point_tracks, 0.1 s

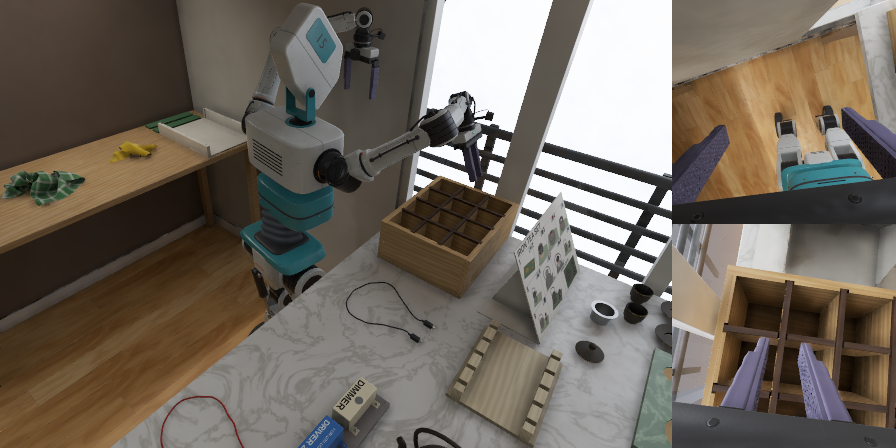R 483 -167 1478, 30 90 32, -63 44 -64, 34. L 90 -516 1653, -3 81 59, 66 46 -60, 128. Base. Camera 982, 4 -81 -59
0: (467.7, 141.6, 1.439)
1: (477.8, 172.0, 1.495)
2: (471.3, 177.8, 1.461)
10: (360.5, 57.7, 1.582)
11: (371.9, 95.2, 1.608)
12: (345.5, 84.8, 1.697)
base: (0.000, 0.000, 0.000)

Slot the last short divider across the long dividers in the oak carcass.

done
